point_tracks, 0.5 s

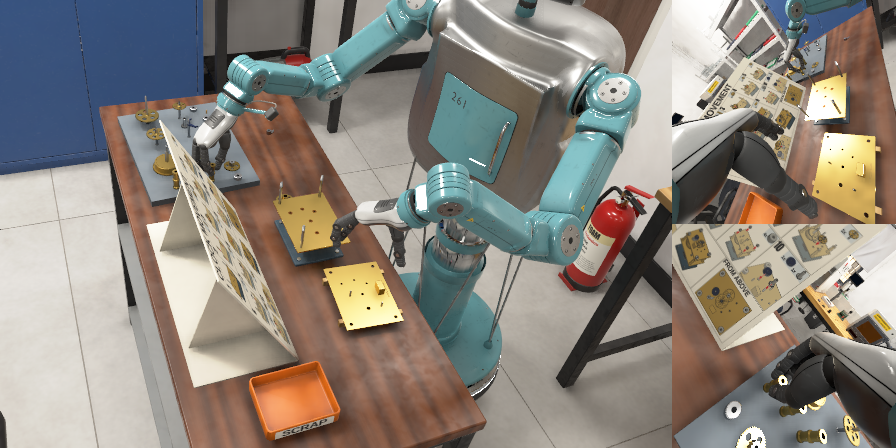R -277 -128 1538, -12 72 68, -73 40 -55, 6, tips 16 34 124, 24 56 126, 7 56 125. L 61 45 1229, -12 73 68, 91 35 -21, 96, tips 15 12 123, 21 -106 124, 4 -106 125. Base. Camera 1892, 12 -72 -68
0: (211.0, 121.9, 1.457)
1: (215.9, 164.0, 1.546)
2: (206.1, 168.1, 1.531)
3: (0.016, 0.034, 0.124)
4: (0.024, 0.056, 0.126)
5: (0.007, 0.056, 0.125)
10: (380.5, 197.7, 1.147)
11: (399.5, 259.8, 1.217)
12: (339.5, 236.7, 1.241)
13: (0.015, 0.012, 0.123)
14: (0.021, -0.106, 0.124)
15: (0.004, -0.106, 0.125)
base: (0.000, 0.000, 0.000)

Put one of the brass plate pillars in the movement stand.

0: (211.0, 115.2, 1.445)
1: (214.8, 158.5, 1.532)
2: (207.3, 161.6, 1.521)
3: (0.016, 0.039, 0.123)
4: (0.023, 0.054, 0.124)
5: (0.006, 0.054, 0.125)
